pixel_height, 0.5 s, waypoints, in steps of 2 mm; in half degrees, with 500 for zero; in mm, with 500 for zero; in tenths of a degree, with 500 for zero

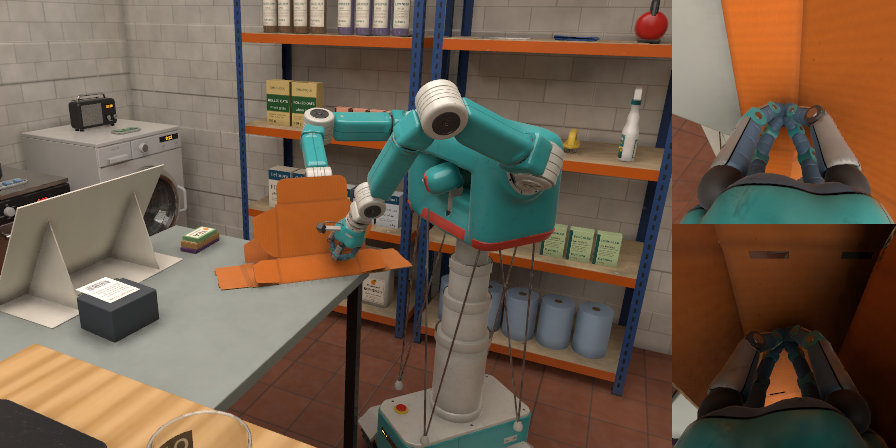R -28 608 1422, 5 98 -17, -45 -13 -88, 0, tips 0 -5 123, 7 0 124, 0 6 124, -6 0 123. L 12 575 1366, -35 83 43, -82 -49 29, 2, tips 0 7 124, 6 0 124, 0 -8 123, -5 0 123. Base. Camera 1424, 1 34 94, 100 -2 0

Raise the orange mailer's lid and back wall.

R321261402501500499501t500510494i484500490m500485491r516500491 L339253431534496514514t500508499i507500499m500494500r491500500 B500500500
